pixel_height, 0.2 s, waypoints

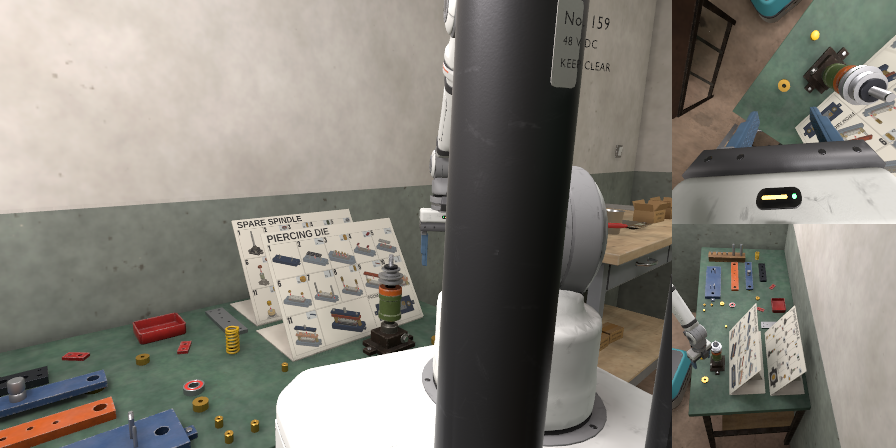R 250 252 921, 0 100 0, -99 0 14, 73. Base. Camera 462, 0 18 98, 100 0 0

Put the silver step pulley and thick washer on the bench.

R417239260499486500500 B500500500
